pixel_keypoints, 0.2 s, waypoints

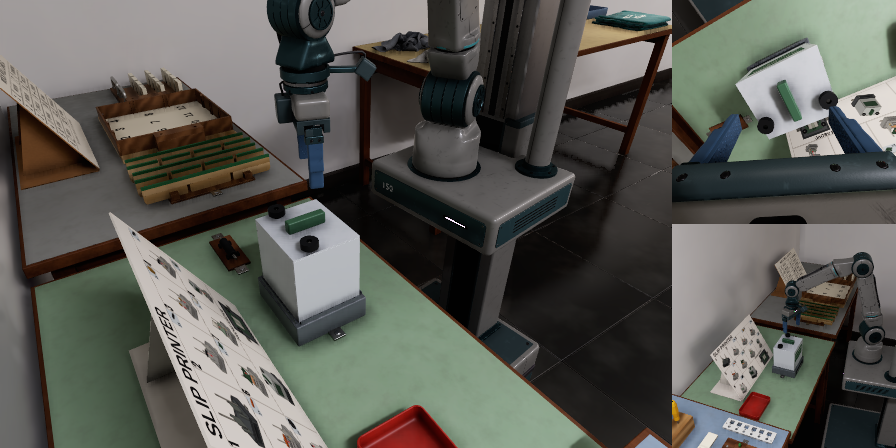R -40 -93 731, 2 83 55, 21 53 -82, 95. Base. Camera 610, -2 -83 -55

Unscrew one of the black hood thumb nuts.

R458296508475389499452430515
